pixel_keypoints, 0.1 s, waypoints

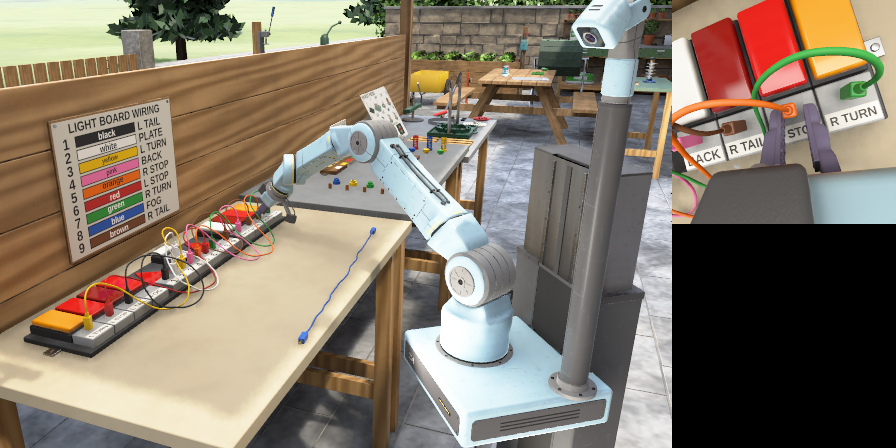R -227 -35 1787, -57 61 55, 47 -30 83, 19. Base. Camera 1460, 0 -94 -33

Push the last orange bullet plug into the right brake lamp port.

R445440496421481496428475496 B500500500
